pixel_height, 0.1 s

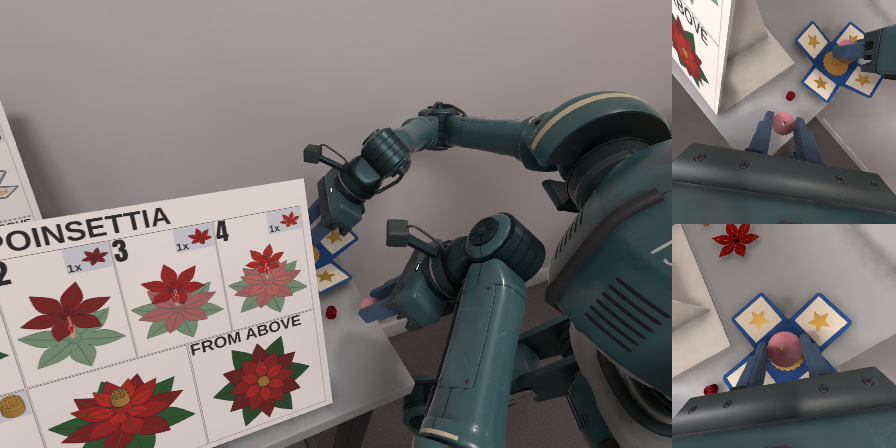R -11 492 531, -57 82 -6, -11 0 99, 44. L 98 454 358, -51 82 26, 45 0 89, 29. Base. Camera 539, 6 65 75, 100 -10 0

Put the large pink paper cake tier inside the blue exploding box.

R303236044500500500498 L374303085500500500498 B500500500
